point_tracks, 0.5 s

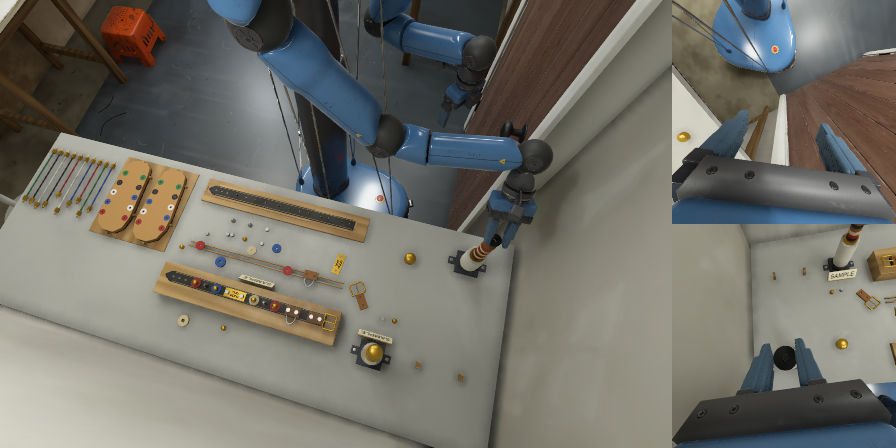R 395 39 926, -10 81 58, -98 -19 11, 32. L 349 -325 1098, 4 35 94, 80 -57 18, 94. Base. Camera 1953, -4 -35 -94
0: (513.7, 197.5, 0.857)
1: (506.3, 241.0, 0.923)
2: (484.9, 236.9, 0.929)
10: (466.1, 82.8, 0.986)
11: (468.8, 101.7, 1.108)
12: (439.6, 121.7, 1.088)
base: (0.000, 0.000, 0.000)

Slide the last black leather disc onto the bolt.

0: (511.1, 199.1, 0.865)
1: (502.5, 241.7, 0.932)
2: (485.0, 238.3, 0.937)
10: (466.0, 82.8, 0.986)
11: (468.8, 101.6, 1.108)
12: (439.6, 121.7, 1.088)
